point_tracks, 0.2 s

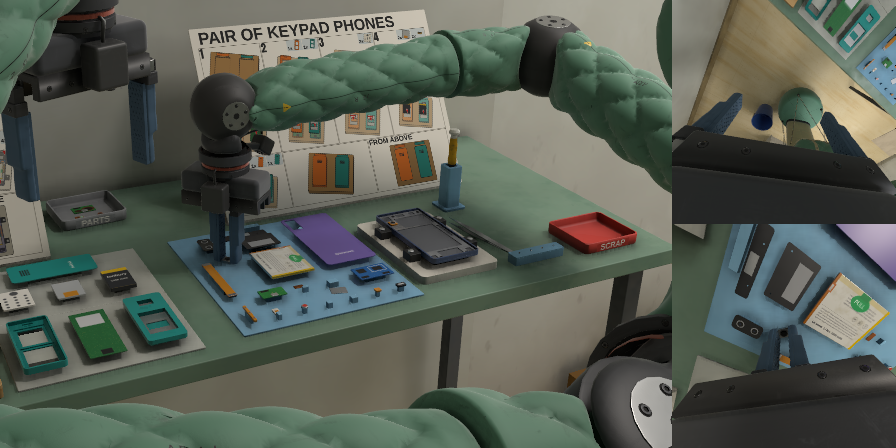R -149 39 1347, -2 91 41, 95 15 -28, 13. L -213 -50 837, -2 91 41, 64 -30 71, 110. Camera 604, 3 -91 -41
0: (224.6, 169.9, 1.297)
1: (215.7, 249.2, 1.352)
2: (237.8, 253.1, 1.342)
10: (75.0, 25.6, 0.788)
11: (145.9, 146.6, 0.883)
12: (20.8, 185.7, 0.791)

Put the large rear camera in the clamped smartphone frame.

0: (224.4, 161.7, 1.293)
1: (216.2, 241.7, 1.347)
2: (236.9, 245.2, 1.338)
10: (75.2, 25.7, 0.788)
11: (145.9, 146.7, 0.883)
12: (20.8, 185.7, 0.791)
